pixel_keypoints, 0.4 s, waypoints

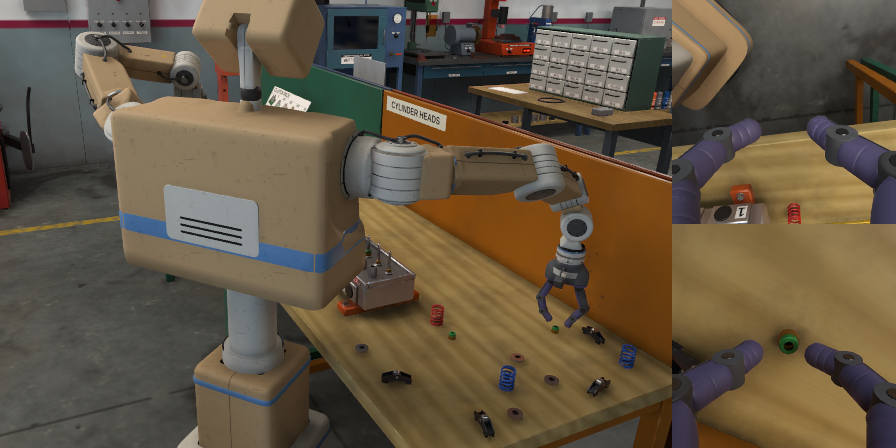R 509 216 1422, -3 93 37, -82 -23 52, 27, tips 0 -22 146, 0 21 147. L -370 -97 1627, -3 93 37, -34 -35 87, 30, tips 0 23 146, 0 -23 147. Base. Camera 750, 3 -93 -37

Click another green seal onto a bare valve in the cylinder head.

R728568501731644499708633502t500500500i500500500 L356377500357438502360449498i500500500 B500500500
